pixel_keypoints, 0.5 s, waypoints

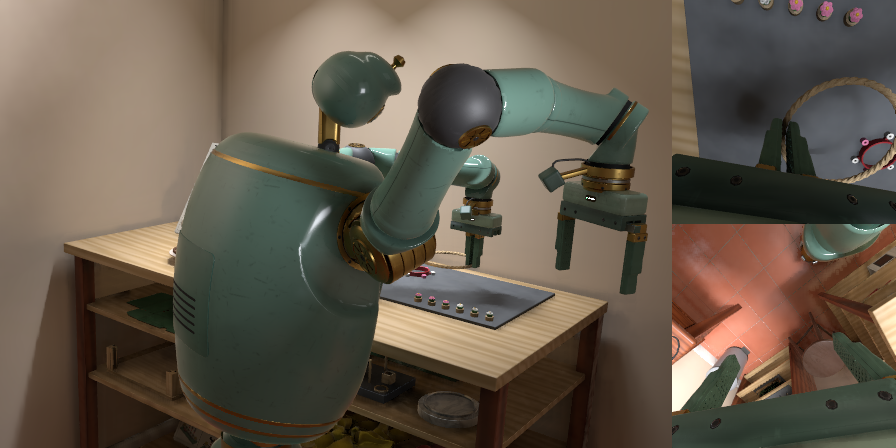R 360 68 1078, -5 97 22, -47 -22 86, 110. L 323 89 1828, -4 97 22, -75 -18 63, 7. Base. Camera 565, 5 -97 -22

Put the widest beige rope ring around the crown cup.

R766445500 L569457521562528519569530521 B500500500
